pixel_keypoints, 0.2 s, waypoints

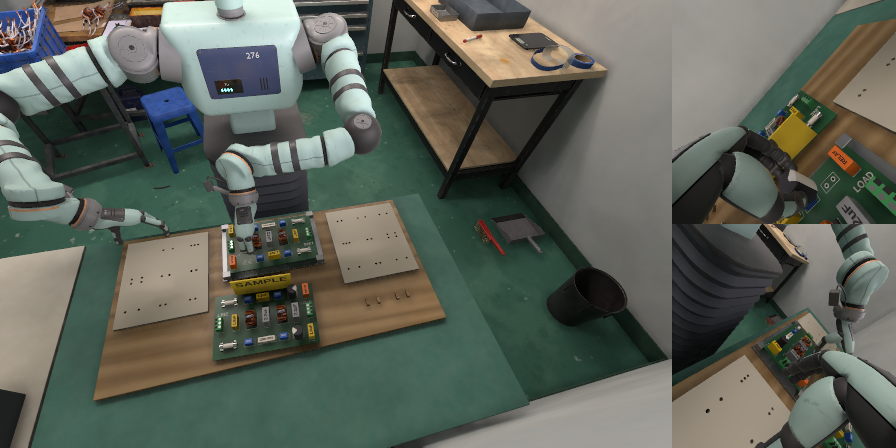R -452 28 720, -4 59 80, 94 -25 23, 81, tips 12 -11 103, 20 89 104, 5 89 105. L -217 52 766, -4 60 80, -22 -79 58, 18, tips 13 -23 104, 20 -53 105, 5 -53 105. Base. Camera 757, 5 -60 -80

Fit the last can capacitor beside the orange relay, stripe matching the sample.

R273473500278528503324516497t500500500i500500500m500500500 L397495507407533499407545510t501491498i499505499m500505498 B500501500
